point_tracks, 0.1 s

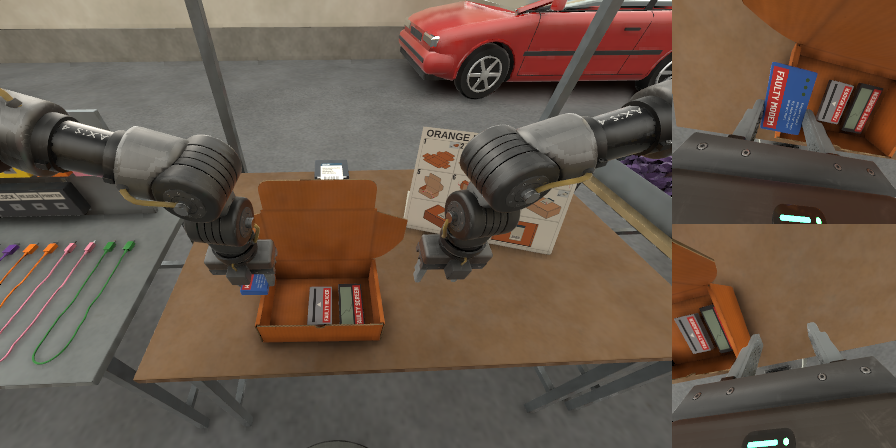R 204 105 558, 0 58 81, 100 -1 1, 63. L -165 114 560, -1 58 82, 100 -1 1, 53. Base. Camera 614, 0 -71 -70
0: (456.3, 243.7, 0.460)
1: (414.6, 274.6, 0.557)
2: (455.3, 274.0, 0.558)
10: (238.0, 249.5, 0.462)
11: (272.5, 278.4, 0.561)
12: (236.7, 278.9, 0.560)
base: (0.000, 0.000, 0.000)

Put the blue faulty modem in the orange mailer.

0: (456.3, 243.8, 0.460)
1: (414.6, 274.6, 0.557)
2: (455.3, 274.0, 0.558)
10: (267.3, 257.1, 0.468)
11: (295.6, 284.4, 0.566)
12: (262.4, 284.9, 0.565)
